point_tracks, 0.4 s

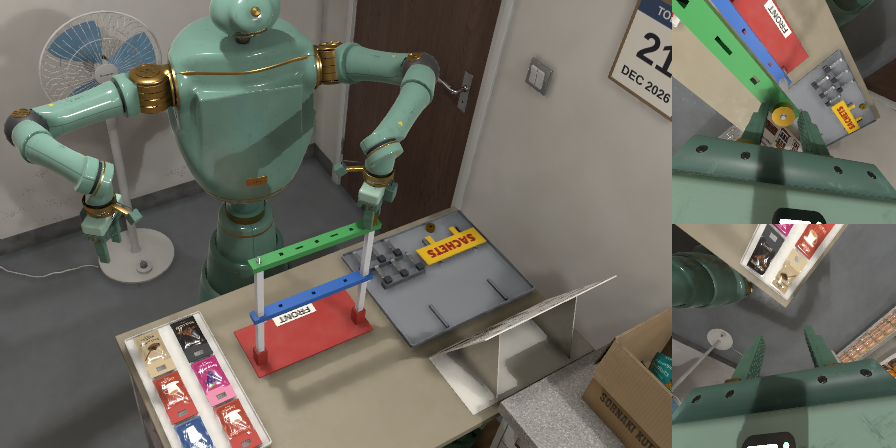R -510 53 1596, -6 71 70, -16 68 -71, 55. L 84 -16 1652, -6 71 71, 38 -64 67, 41. Base. Camera 1543, 7 -71 -70
0: (100.5, 208.0, 1.512)
1: (115.9, 235.1, 1.623)
2: (102.9, 258.5, 1.569)
10: (376.3, 177.8, 1.568)
11: (375.5, 208.2, 1.673)
12: (366.5, 224.7, 1.632)
base: (0.000, 0.000, 0.000)

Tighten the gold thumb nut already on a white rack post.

0: (100.4, 208.0, 1.512)
1: (115.8, 235.1, 1.623)
2: (102.8, 258.6, 1.569)
10: (376.5, 177.7, 1.568)
11: (370.7, 208.8, 1.671)
12: (371.3, 224.5, 1.633)
